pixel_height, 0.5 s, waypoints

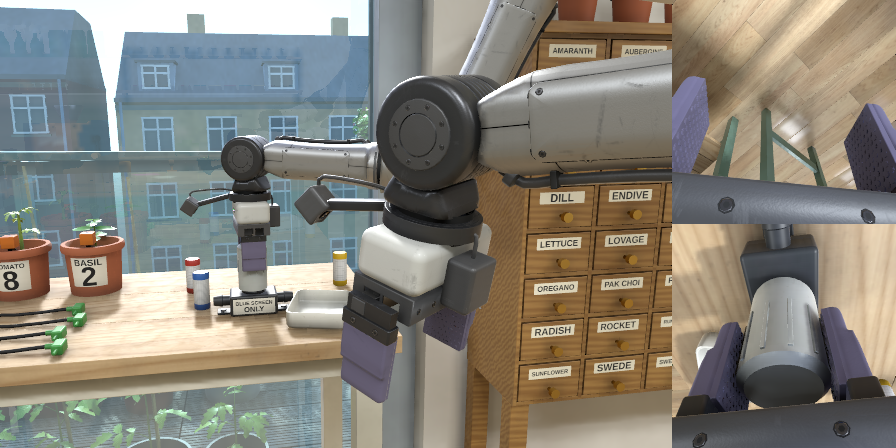R -146 239 916, -1 100 0, -25 0 97, 48. L 56 179 405, -11 98 17, 69 -5 72, 94. Base. Camera 331, 0 19 98, 100 1 0

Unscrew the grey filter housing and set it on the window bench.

R251257094501384500490 L408348152 B500500500
